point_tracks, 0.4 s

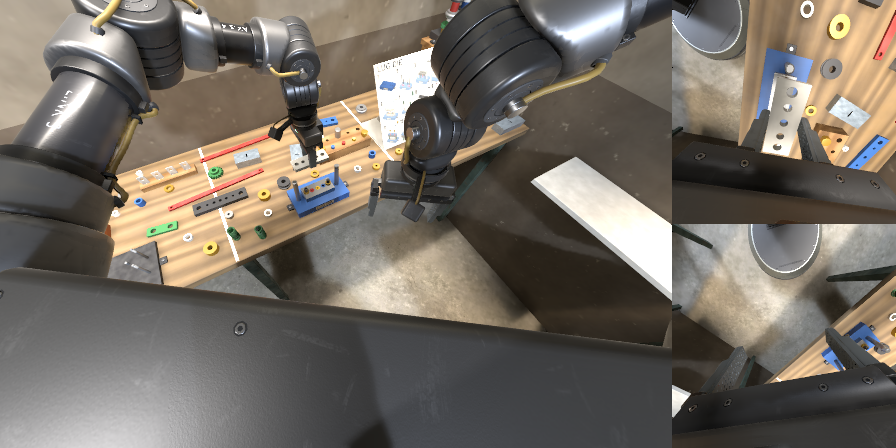R 133 -23 468, 0 48 88, -99 -10 6, 110. L -79 -195 680, 0 48 88, -47 -77 43, 40. Base. Camera 697, 0 -48 -88
0: (419.3, 171.7, 0.363)
1: (432.8, 214.7, 0.464)
2: (368.4, 208.3, 0.472)
10: (303.2, 122.0, 0.575)
11: (304.0, 150.7, 0.693)
12: (312.5, 163.8, 0.668)
base: (0.000, 0.000, 0.000)

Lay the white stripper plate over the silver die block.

0: (418.6, 171.6, 0.363)
1: (432.3, 214.7, 0.464)
2: (368.0, 208.4, 0.472)
10: (311.5, 148.1, 0.653)
11: (313.6, 173.8, 0.762)
12: (316.3, 178.0, 0.754)
